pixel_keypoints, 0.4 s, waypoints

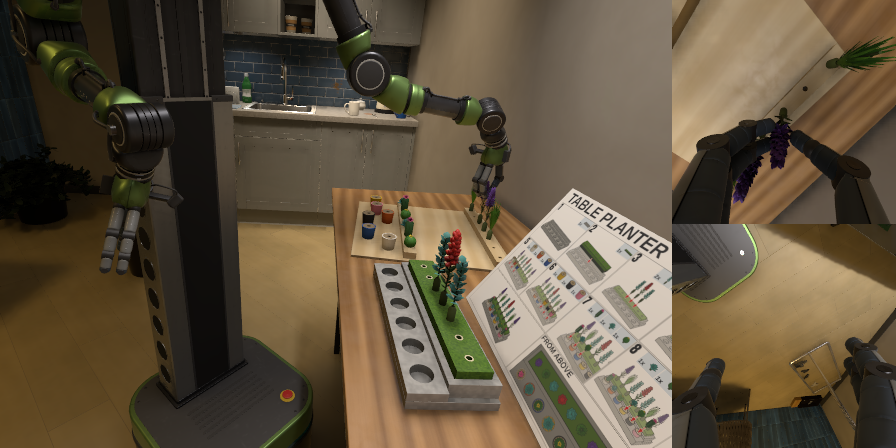R -387 52 658, -24 97 8, 42 18 -89, 126, tips 0 -75 146, 12 74 147, -12 74 147. L 452 -95 1109, -6 92 39, 84 -16 51, 16, tips 0 15 145, 12 -18 146, -12 -18 146. Base. Camera 453, 6 -92 -40

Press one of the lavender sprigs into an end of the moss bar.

R297444500i500500500m500500500 L661374487653434484649435491t500478489i500517494m500517494 B500500500
